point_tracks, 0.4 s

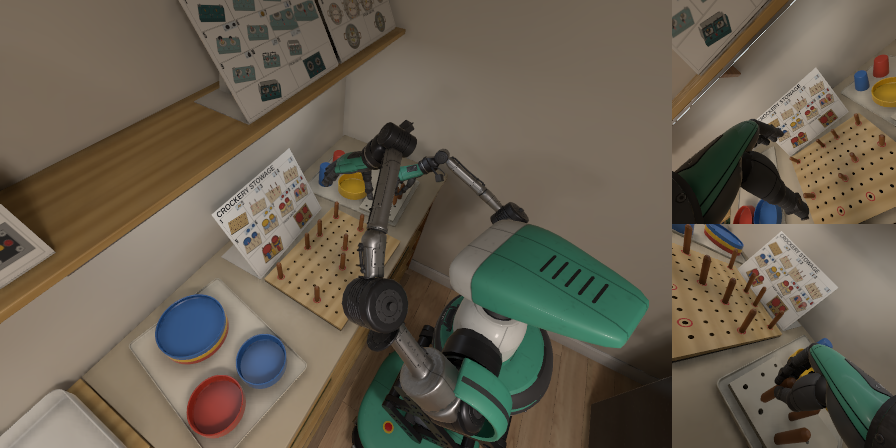R 260 -131 1308, -18 65 74, -98 -14 -11, 5, tips 16 41 124, 22 56 125, 2 65 126, -10 40 66, -21 39 59. L 40 -99 840, -4 66 75, 83 44 -34, 96, tips 15 12 123, 21 -106 124, 4 -106 125, -13 -107 122, -28 -104 102. Base. Camera 1895, 4 -65 -75
0: (408.1, 168.8, 1.219)
1: (400.8, 191.7, 1.309)
2: (395.1, 190.8, 1.306)
3: (0.016, 0.041, 0.124)
4: (0.022, 0.056, 0.125)
5: (0.002, 0.065, 0.126)
6: (-0.010, 0.040, 0.066)
7: (-0.021, 0.039, 0.059)
10: (353.7, 148.2, 0.750)
11: (369.0, 194.8, 0.820)
12: (331.9, 177.5, 0.860)
13: (0.015, 0.012, 0.123)
14: (0.021, -0.106, 0.124)
15: (0.004, -0.106, 0.125)
16: (-0.013, -0.107, 0.122)
17: (-0.028, -0.104, 0.102)
base: (0.000, 0.000, 0.000)

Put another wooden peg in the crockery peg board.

0: (400.0, 182.7, 1.158)
1: (392.1, 205.8, 1.247)
2: (387.3, 205.5, 1.243)
3: (0.014, 0.056, 0.119)
4: (0.021, 0.053, 0.124)
5: (0.004, 0.054, 0.122)
6: (-0.010, 0.041, 0.065)
7: (-0.021, 0.039, 0.060)
10: (353.5, 148.5, 0.750)
11: (368.8, 195.0, 0.820)
12: (331.8, 177.8, 0.860)
